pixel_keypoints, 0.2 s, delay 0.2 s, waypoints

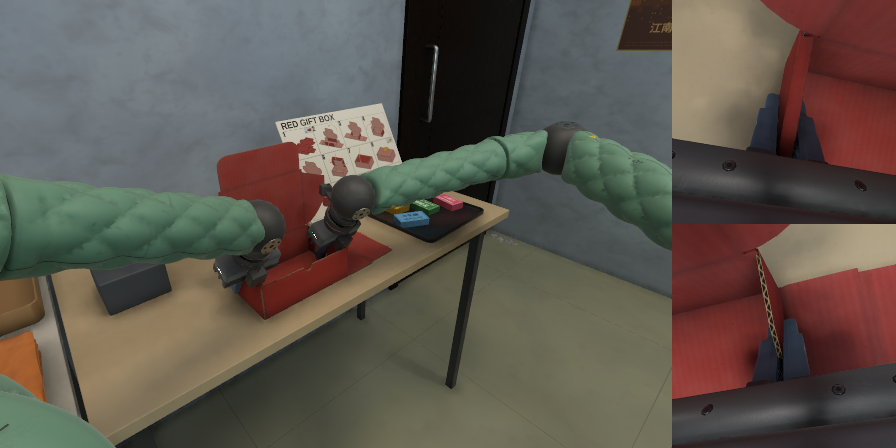R -37 66 883, -34 57 75, 76 -31 57, 2. L -195 124 759, -33 57 75, 76 -30 57, 12. Base. Camera 485, -2 -89 -46

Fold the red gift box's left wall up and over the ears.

R501500501481544503486541499 L413548503410588500398596505 B500500500
